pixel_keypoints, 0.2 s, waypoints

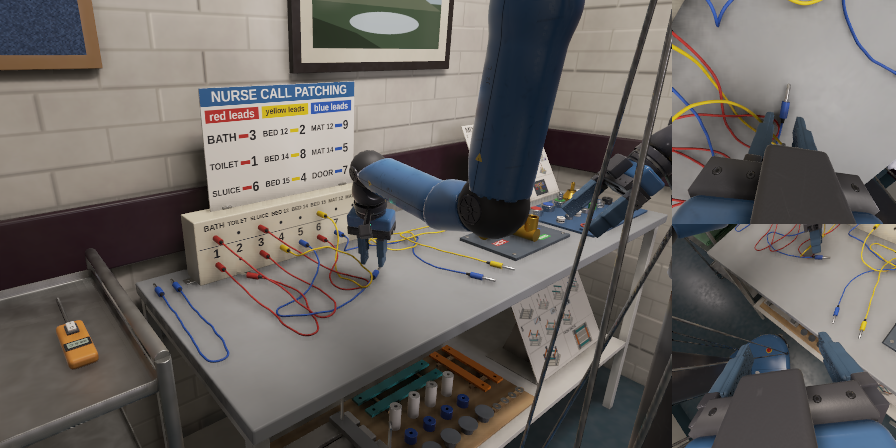R 444 -12 836, -68 67 29, 5 -34 94, 94. L 84 77 1049, 8 84 54, 93 13 -34, 30. Base. Camera 1269, 0 -94 -35

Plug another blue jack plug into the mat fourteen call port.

R802418500 L537483498 B500500500
